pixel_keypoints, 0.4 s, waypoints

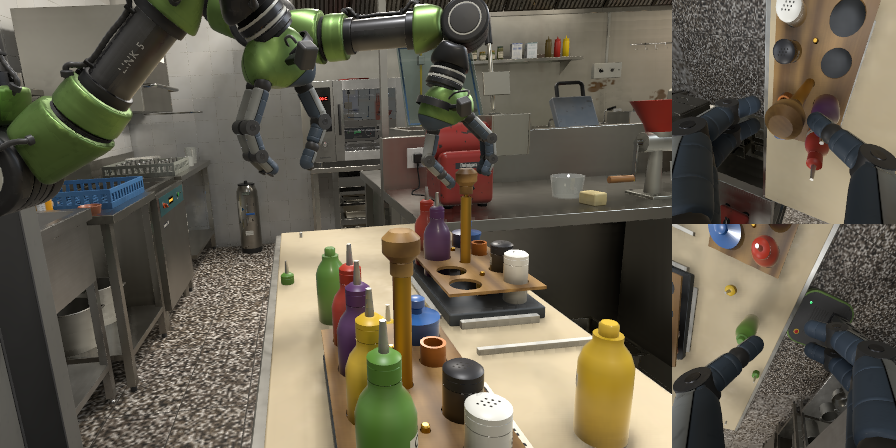R -61 -79 586, 5 97 23, -82 17 -54, 38, tips 0 -28 145, 12 27 147, -12 26 146. L 220 -87 806, 36 90 23, -93 37 1, 43, tips 0 31 145, 12 -30 146, -12 -30 146. Base. Camera 1238, -5 -97 -23

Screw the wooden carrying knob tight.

R443250500t500500500i500500500m500500501 L625319459626434468630412526t500500500i500500500m500500500 B500500500
